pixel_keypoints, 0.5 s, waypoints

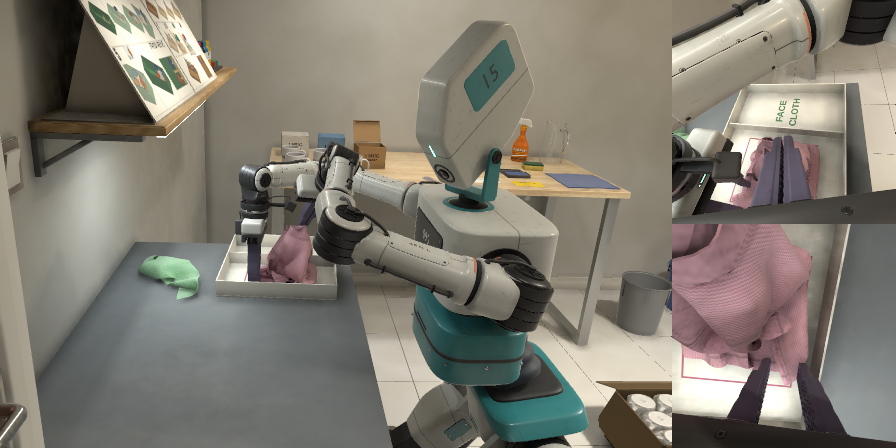R -202 142 1405, -5 97 25, 2 25 -97, 36. L -78 -11 1425, -35 47 81, 93 7 37, 2. Base. Camera 632, 5 -94 -33

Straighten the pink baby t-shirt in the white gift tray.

R418516504419581500417590507 L484455500473492501463491499
